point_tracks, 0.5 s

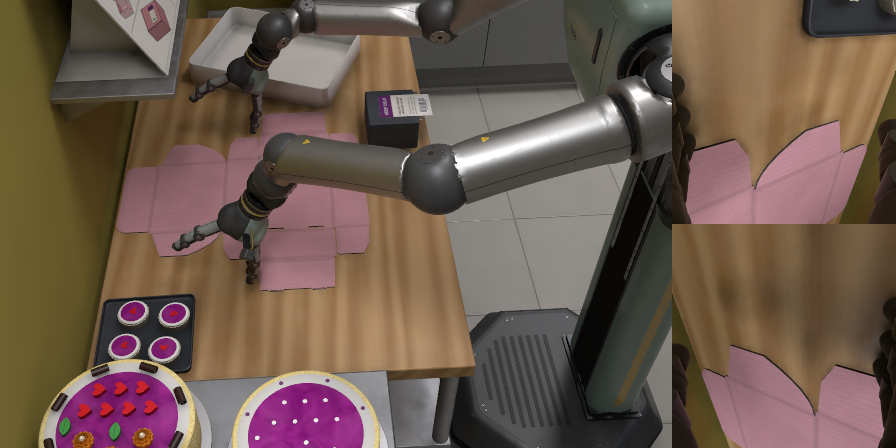R -248 -259 1789, -52 61 60, 85 32 41, 126, tips 0 -76 145, 23 72 147, 0 73 147, -23 72 147. L -222 61 1485, -52 61 60, -85 -32 -41, 126, tips 0 76 145, 23 -72 148, 0 -72 148, -23 -72 148. Base. Camera 1992, -2 -69 -73
0: (249.2, 69.8, 1.717)
1: (195.3, 95.9, 1.759)
2: (254.2, 120.5, 1.819)
3: (0.000, -0.076, 0.145)
4: (0.023, 0.072, 0.147)
5: (0.000, 0.073, 0.147)
6: (-0.023, 0.072, 0.147)
10: (245.2, 216.5, 1.413)
11: (180.1, 243.6, 1.455)
12: (251.4, 267.4, 1.515)
13: (0.000, 0.076, 0.145)
14: (0.023, -0.072, 0.148)
15: (0.000, -0.072, 0.148)
16: (-0.023, -0.072, 0.148)
base: (0.000, 0.000, 0.000)

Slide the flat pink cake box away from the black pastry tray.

0: (252.5, 72.7, 1.720)
1: (198.7, 98.7, 1.762)
2: (257.4, 123.2, 1.822)
4: (0.023, 0.076, 0.146)
5: (0.000, 0.075, 0.147)
6: (-0.023, 0.076, 0.146)
10: (249.4, 218.6, 1.416)
11: (184.4, 245.2, 1.459)
12: (255.3, 269.4, 1.518)
13: (0.000, 0.075, 0.146)
14: (0.023, -0.075, 0.146)
15: (0.000, -0.075, 0.146)
16: (-0.023, -0.076, 0.145)
